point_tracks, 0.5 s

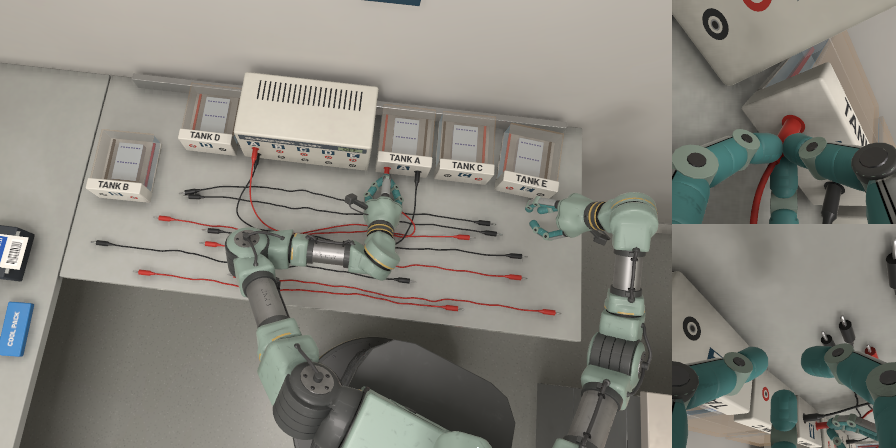R 467 -23 1199, -43 -4 90, -83 42 -37, 25, tips 0 -20 147, 18 11 147, -18 10 146. L 121 -106 1261, 13 -77 63, 6 -63 -78, 3, tips 0 8 144, 8 -6 145, -9 -6 145. Base. Camera 1242, 0 -25 -97
0: (579.9, 214.5, 1.091)
1: (542.3, 209.2, 1.208)
2: (529.1, 217.2, 1.191)
3: (0.000, -0.020, 0.147)
4: (0.018, 0.011, 0.147)
5: (-0.018, 0.010, 0.146)
10: (381.0, 217.1, 1.185)
11: (385.2, 176.5, 1.252)
12: (384.0, 183.0, 1.269)
13: (0.000, 0.008, 0.144)
14: (0.008, -0.006, 0.145)
15: (-0.009, -0.006, 0.145)
base: (0.000, 0.000, 0.000)

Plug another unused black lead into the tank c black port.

0: (579.8, 214.5, 1.091)
1: (542.2, 209.2, 1.208)
2: (528.9, 217.2, 1.191)
10: (381.1, 221.1, 1.152)
11: (386.3, 175.9, 1.210)
12: (383.6, 189.3, 1.246)
13: (0.000, 0.021, 0.147)
14: (0.019, -0.011, 0.147)
15: (-0.018, -0.011, 0.147)
